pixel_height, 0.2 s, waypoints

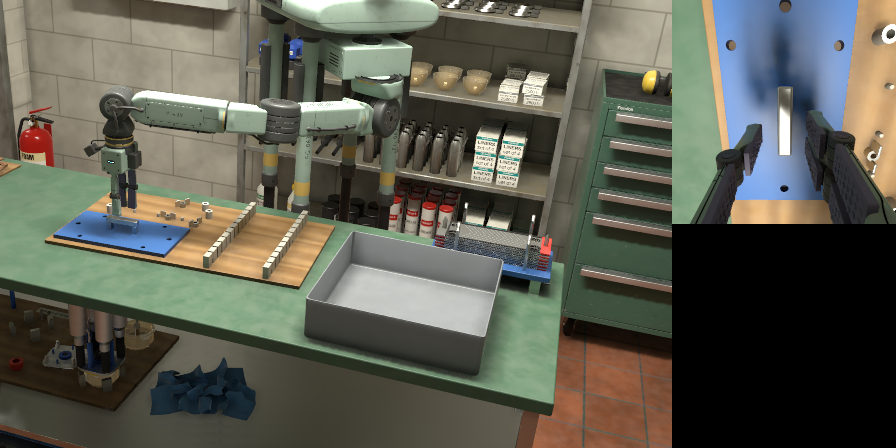R -449 778 1729, 0 100 0, 23 0 97, 40. Base. Camera 870, 3 42 91, 100 -7 0

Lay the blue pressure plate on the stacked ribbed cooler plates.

R121210072500500500500
